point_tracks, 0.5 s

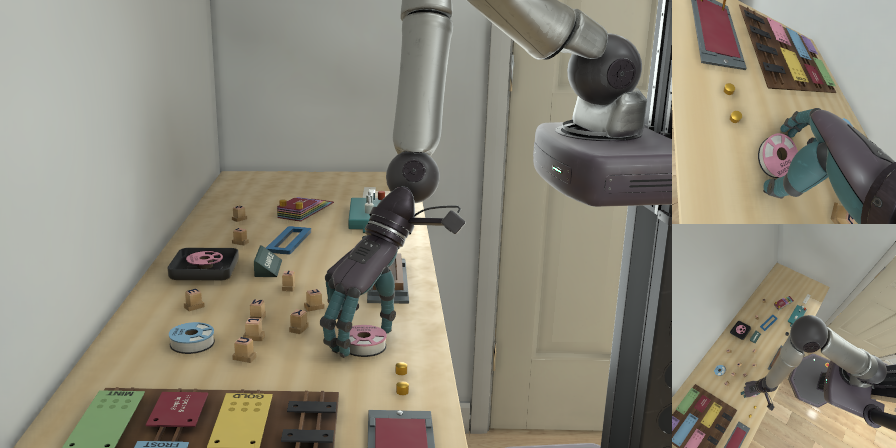R 39 157 1095, 1 95 32, -74 23 -64, 76, tips 15 1 124, 24 92 125, 7 92 125, -10 40 66, -22 39 60. Base. Camera 516, -1 -95 -32
0: (362.6, 254.8, 1.056)
1: (386.4, 323.4, 1.125)
2: (337.8, 345.0, 1.064)
3: (0.015, 0.001, 0.124)
4: (0.024, 0.092, 0.125)
5: (0.007, 0.092, 0.125)
6: (-0.010, 0.040, 0.066)
7: (-0.022, 0.039, 0.060)
base: (0.000, 0.000, 0.000)

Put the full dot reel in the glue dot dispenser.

0: (362.1, 255.4, 1.057)
1: (383.2, 325.2, 1.122)
2: (340.1, 344.3, 1.068)
3: (0.015, 0.006, 0.124)
4: (0.024, 0.086, 0.125)
5: (0.007, 0.087, 0.125)
7: (-0.021, 0.039, 0.060)
